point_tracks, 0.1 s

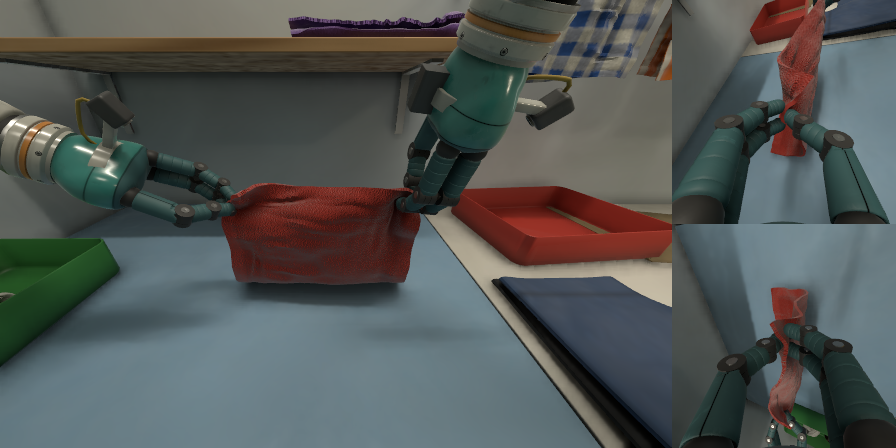R 94 -34 274, -12 60 79, 1 80 -60, 0, tips 0 -7 147, 12 8 148, -12 6 147. L -153 -27 303, 80 27 54, 20 73 -66, 0, tips 0 7 146, 12 -7 147, -12 -5 147. Base. Head 0 29. Camera 288, 0 -88 -48
0: (471.1, 90.7, 0.179)
1: (410.2, 189.2, 0.280)
2: (413.6, 201.0, 0.268)
3: (0.000, -0.007, 0.147)
4: (0.012, 0.008, 0.148)
5: (-0.012, 0.006, 0.147)
10: (101.6, 167.8, 0.239)
11: (221.1, 208.1, 0.297)
12: (223.1, 198.3, 0.310)
13: (0.000, 0.007, 0.146)
14: (0.012, -0.007, 0.147)
15: (-0.012, -0.005, 0.147)
base: (0.000, 0.000, 0.000)
head: (-0.001, 0.501)

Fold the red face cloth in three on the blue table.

0: (474.1, 116.7, 0.175)
1: (411.7, 209.6, 0.274)
2: (415.6, 222.5, 0.262)
3: (0.000, 0.006, 0.142)
4: (0.012, -0.002, 0.144)
5: (-0.012, -0.001, 0.144)
10: (97.6, 187.2, 0.235)
11: (218.6, 226.6, 0.291)
12: (221.1, 216.0, 0.304)
13: (0.000, -0.002, 0.142)
14: (0.012, 0.001, 0.144)
15: (-0.012, 0.003, 0.144)
head: (0.000, 0.502)
